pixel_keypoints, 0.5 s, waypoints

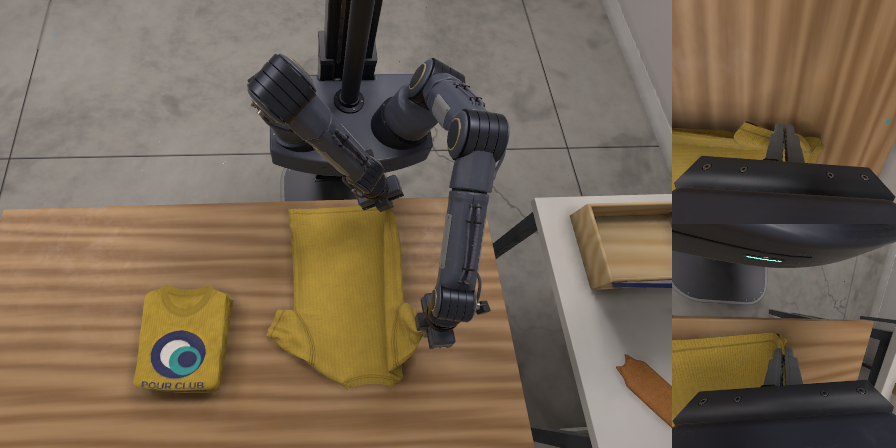R 144 -54 1149, 35 26 90, 91 -33 -26, 3. L 218 254 988, -2 47 88, 8 88 -47, 3. Base. Camera 1892, 6 -37 -93

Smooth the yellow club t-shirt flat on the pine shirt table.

R542447499549470499554467501 L606637501593662502592653499 B500500500
